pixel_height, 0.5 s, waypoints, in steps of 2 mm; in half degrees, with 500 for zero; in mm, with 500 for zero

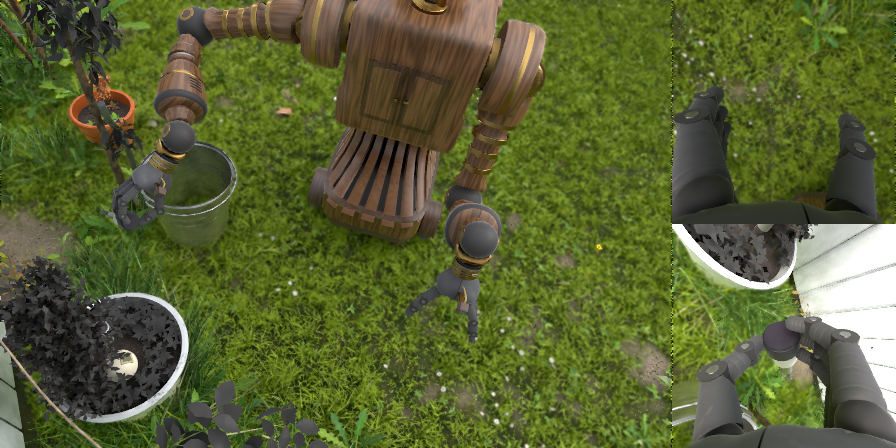R -396 945 704, -49 69 -54, -73 -66 -18, 38, tips 0 -31 145, 23 11 144, 0 24 147, -23 21 147. L 360 956 476, -10 94 -33, -96 0 27, 126, tips 0 76 145, 23 -74 147, 0 -74 147, -23 -74 147. Camera 1316, 9 79 61, 99 -12 0

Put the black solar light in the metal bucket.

R158197176536508511485t500524492i500497499m500478492r500486495 L440319180500500500500
